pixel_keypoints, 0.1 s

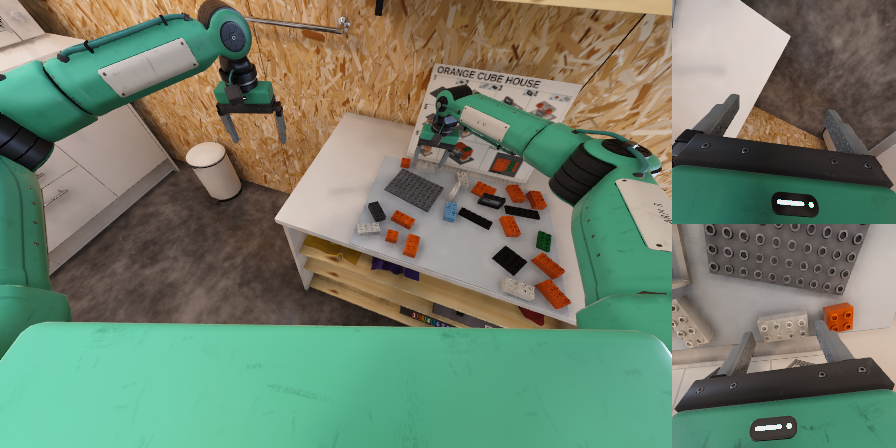R 326 -222 793, 0 57 82, -95 -26 18, 78. L -192 -216 559, 0 57 82, -100 -1 1, 110. Base. Camera 573, 0 -57 -82

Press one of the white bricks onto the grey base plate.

R601366518 L406292500 B500500500
